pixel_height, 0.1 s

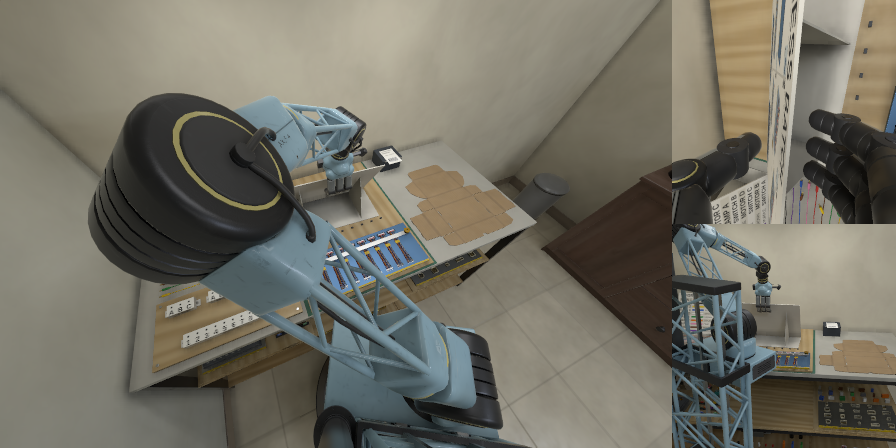R -14 574 627, -14 93 35, 32 37 -87, 46, tips 0 -36 176, 30 33 178, 0 33 178, -30 33 178. Base. Head 7 54. Camera 828, 0 81 59, 100 0 0

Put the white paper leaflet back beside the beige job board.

R331177266500500500501t500500500i500500500m500500500r500501500 B500500500
